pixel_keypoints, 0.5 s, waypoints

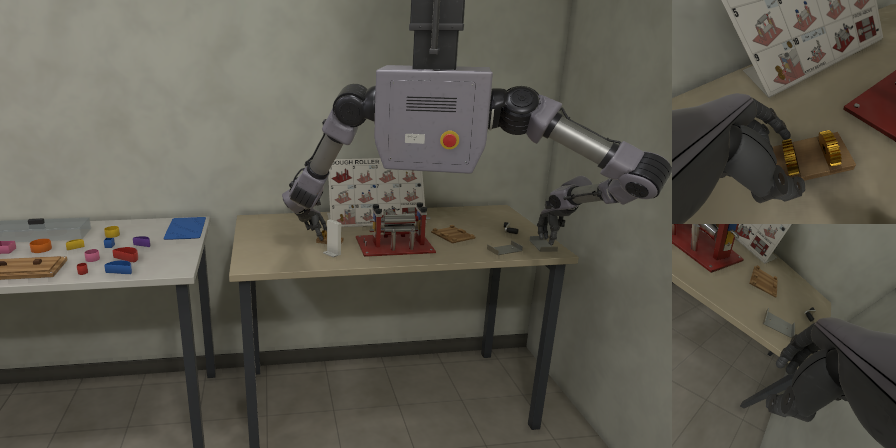R 703 46 1834, 0 94 34, -12 -34 93, 36, tips 15 21 125, 23 72 126, 5 72 125, -11 40 66, -27 38 59. L -54 42 2218, 39 89 22, -15 30 -94, 34, tips 15 -13 124, 23 -79 125, 5 -44 74, -11 -40 66, -27 -37 60. Base. Camera 822, 0 -94 -34

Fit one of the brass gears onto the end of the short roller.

R714468500714525497704514503t500500500i500500500m500500500r500500500l500500500 L474474500485515506486512495t500486498i498514498m500500498r500500498l500500498 B500500500
